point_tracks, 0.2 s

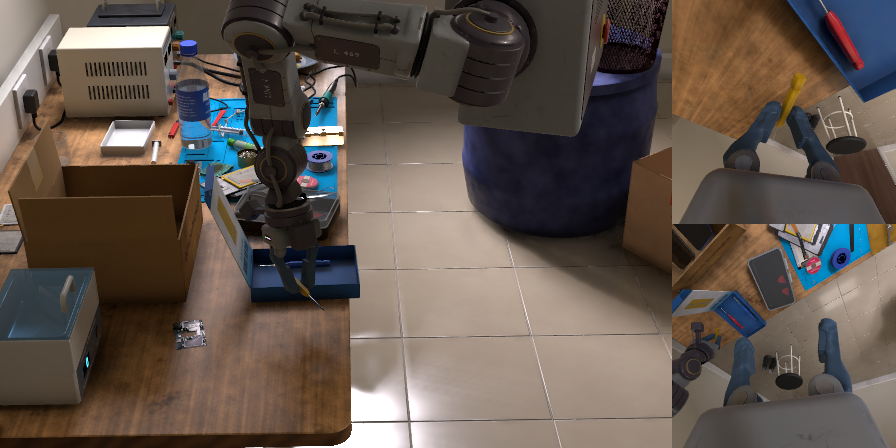R -76 -305 1764, 2 87 50, 30 -48 83, 72. L -53 82 1604, 13 94 32, 86 -27 44, 8. Base. Camera 1689, -2 -87 -50
0: (283.5, -44.7, 1.704)
1: (276.6, 40.2, 1.726)
2: (296.2, 20.7, 1.802)
10: (286.1, 201.1, 1.566)
11: (306.6, 277.3, 1.610)
12: (289.7, 282.9, 1.598)
base: (0.000, 0.000, 0.000)

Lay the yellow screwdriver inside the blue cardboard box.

0: (283.5, -44.7, 1.704)
1: (276.6, 40.3, 1.726)
2: (296.2, 20.7, 1.802)
10: (281.3, 194.1, 1.584)
11: (301.8, 268.4, 1.631)
12: (291.3, 273.7, 1.619)
